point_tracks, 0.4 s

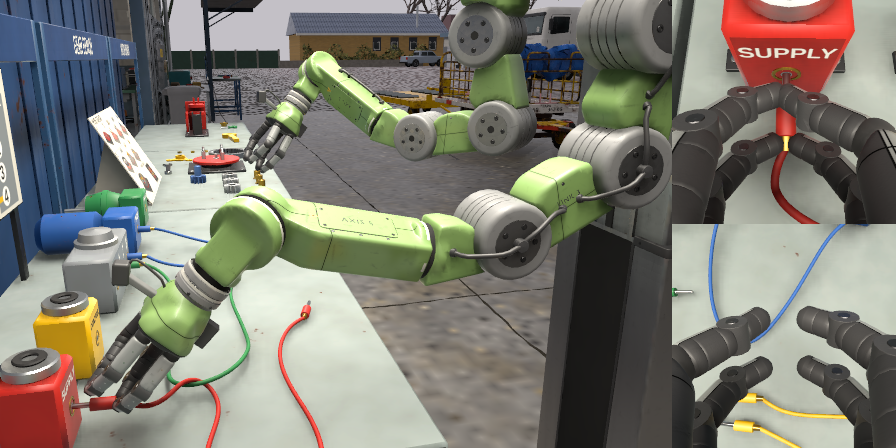R -181 -143 1307, -57 82 -6, -45 -25 86, 16, tips 18 -16 147, 18 16 146, -18 16 147, -18 -16 147. L -260 191 659, -66 74 6, -21 -27 94, 0, tips 18 2 145, 18 -6 147, -18 -7 146, -18 11 146. Base. Camera 427, -1 -96 -28
0: (285.6, 117.7, 1.314)
1: (258.2, 161.5, 1.292)
2: (253.0, 159.1, 1.322)
3: (0.018, -0.016, 0.147)
4: (0.018, 0.016, 0.146)
5: (-0.018, 0.016, 0.147)
6: (-0.018, -0.016, 0.147)
10: (176.9, 312.0, 0.652)
11: (110.8, 384.1, 0.669)
12: (108.0, 393.4, 0.650)
13: (0.018, 0.002, 0.145)
14: (0.018, -0.006, 0.147)
15: (-0.018, -0.007, 0.146)
16: (-0.018, 0.011, 0.146)
base: (0.000, 0.000, 0.000)

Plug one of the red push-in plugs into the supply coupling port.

0: (286.0, 117.5, 1.314)
1: (258.6, 161.3, 1.292)
2: (253.3, 158.9, 1.322)
5: (-0.018, 0.017, 0.147)
10: (188.7, 324.0, 0.659)
11: (105.5, 381.9, 0.666)
12: (102.6, 391.1, 0.647)
13: (0.018, -0.037, 0.110)
14: (0.018, 0.050, 0.085)
15: (-0.018, 0.045, 0.090)
16: (-0.018, -0.043, 0.091)
